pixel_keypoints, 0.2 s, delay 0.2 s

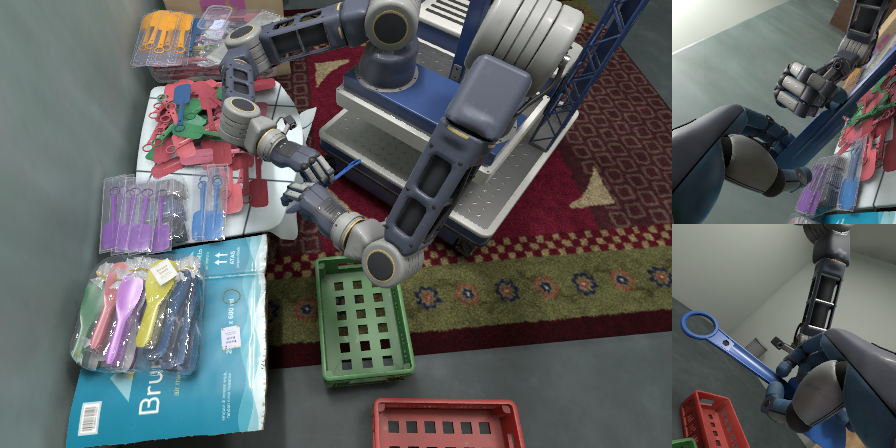R -16 -73 755, 58 72 39, 54 2 -84, 4, tips 14 26 90, 16 47 92, 5 37 55, -8 35 50. L -64 -34 716, -56 4 83, 49 82 30, 27, tips 12 -20 104, 18 -58 105, 4 -59 105, -10 -59 102. Camera 1065, -1 -53 -85

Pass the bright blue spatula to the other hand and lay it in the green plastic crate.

R452368500489443497493442503t500501499i500497498m500500500r500500500 L501463501469482498460460504t500494500i500508500m500507500r500508500
